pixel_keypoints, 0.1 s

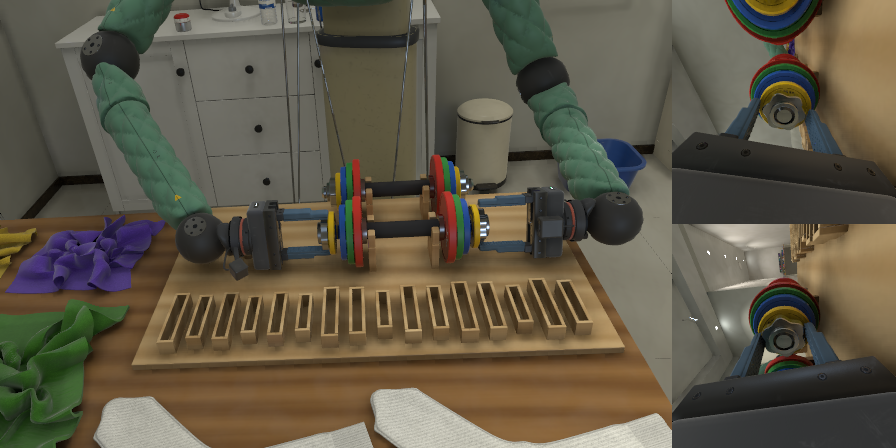R -23 15 982, 100 -5 -5, 7 90 42, 56. L 250 1 968, -100 5 6, 6 97 24, 64. Camera 613, -7 -84 -54

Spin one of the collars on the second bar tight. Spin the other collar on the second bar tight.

R415517500483473505486549494 L720496499647535508649463489
